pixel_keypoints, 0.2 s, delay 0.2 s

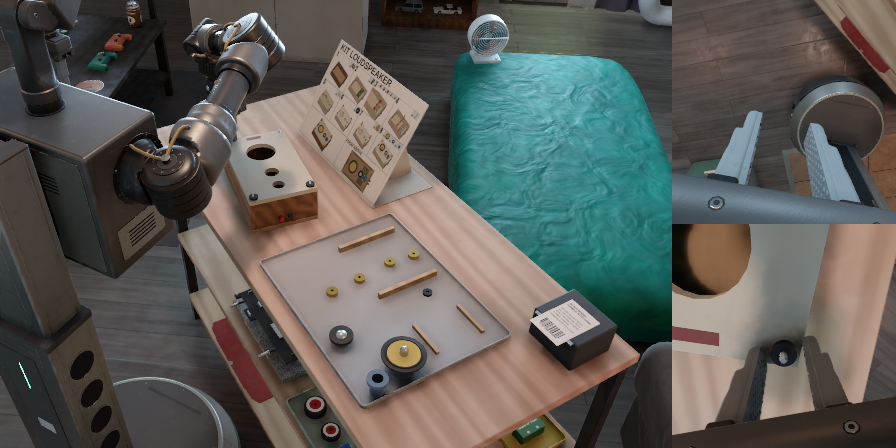R -284 -221 1799, 0 77 64, -73 44 -53, 31. L -698 -363 1744, -1 77 64, 87 33 -38, 36. Base. Camera 1892, 1 -77 -64

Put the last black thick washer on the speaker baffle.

R395307481 L212217500 B500500500
